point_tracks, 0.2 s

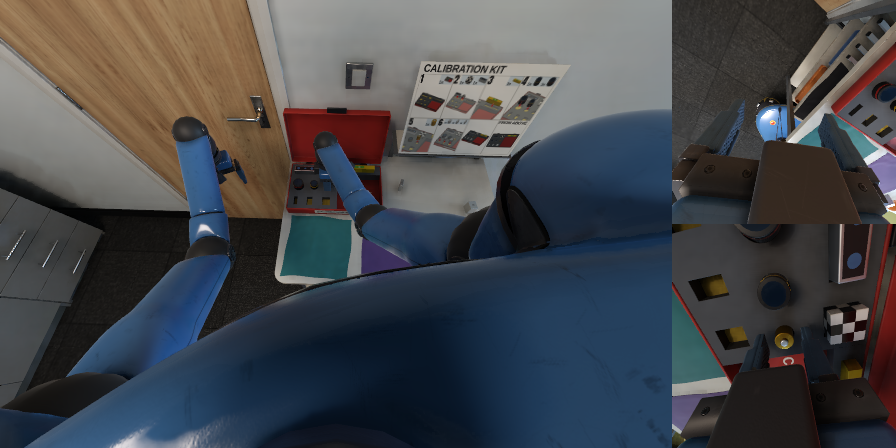R -34 -167 945, 0 40 92, 4 -92 40, 42. L -362 -137 781, 0 41 91, 93 -34 15, 94. Base. Head -22 66. Camera 864, 0 -41 -91
0: (325.7, 163.2, 0.835)
1: (326.4, 188.4, 0.933)
2: (327.2, 175.7, 0.958)
10: (210.1, 159.0, 0.672)
11: (244.3, 177.2, 0.790)
12: (210.6, 187.9, 0.773)
base: (0.000, 0.000, 0.000)
head: (-0.384, 1.152)

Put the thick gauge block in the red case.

0: (326.7, 159.8, 0.816)
1: (327.4, 187.1, 0.911)
2: (328.3, 171.9, 0.940)
10: (210.1, 159.1, 0.672)
11: (244.3, 177.2, 0.790)
12: (210.6, 187.9, 0.773)
